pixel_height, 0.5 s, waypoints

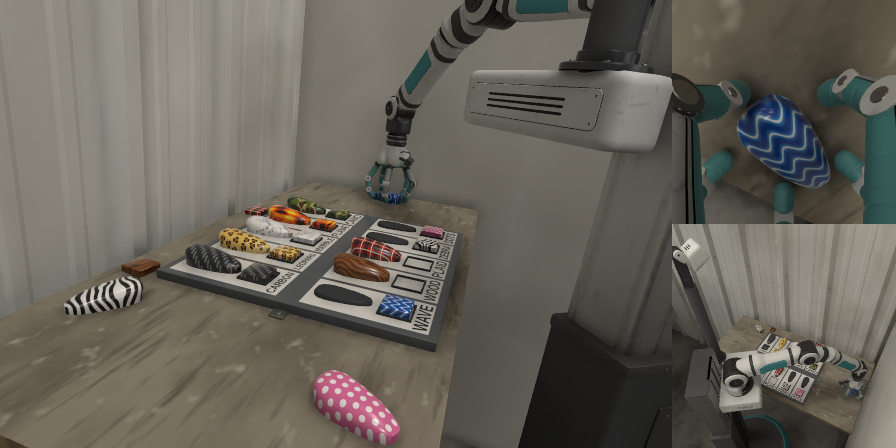R 192 310 1302, 0 100 -1, -80 1 60, 88, tips 0 -52 147, 50 -16 146, 31 42 147, -31 42 147, -50 -16 147. Base. Camera 330, 3 31 95, 100 -9 0

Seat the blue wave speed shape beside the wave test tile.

R388196014501500500496t500504500i497501500m498497500r502497500l503501500
